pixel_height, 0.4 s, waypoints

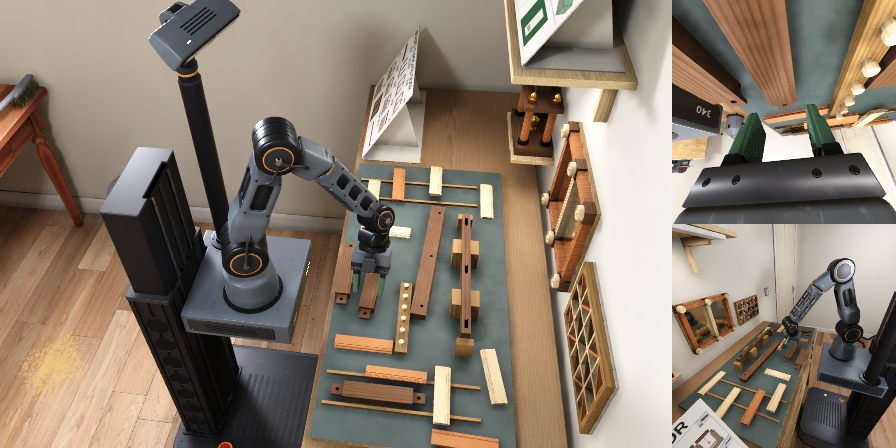R 44 1241 977, -11 87 -49, 98 0 -22, 52. Base. Camera 1322, -2 72 70, 100 3 0

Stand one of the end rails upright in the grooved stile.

R367296038500500500500 B500500500
